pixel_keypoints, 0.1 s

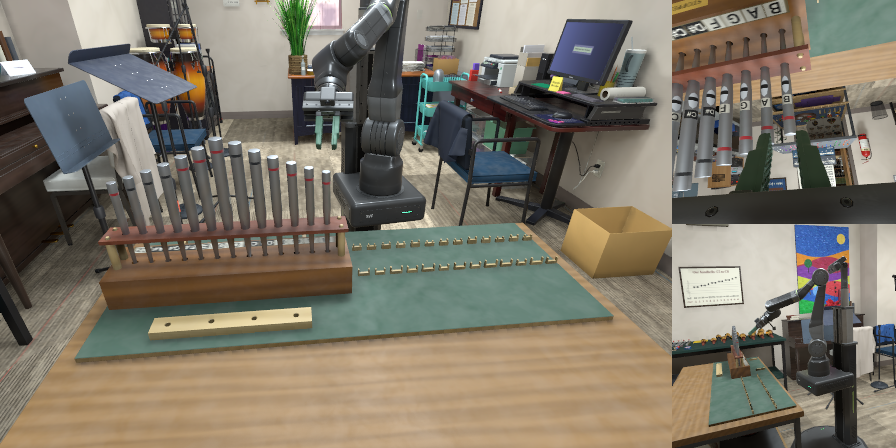R -20 -174 819, -5 92 -39, 100 3 -6, 22. Base. Camera 541, 0 -88 -48

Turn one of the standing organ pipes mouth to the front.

R492298488 B500500500
